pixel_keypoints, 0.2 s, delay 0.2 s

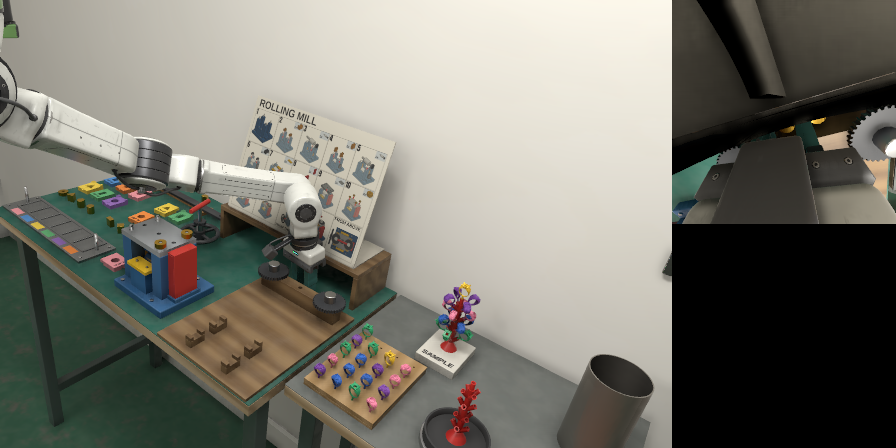R -75 146 1262, -2 84 55, 70 40 -59, 30. Base. Camera 741, 12 -88 -46

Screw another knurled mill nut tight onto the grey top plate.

R467530501465588494471593508 B500500500
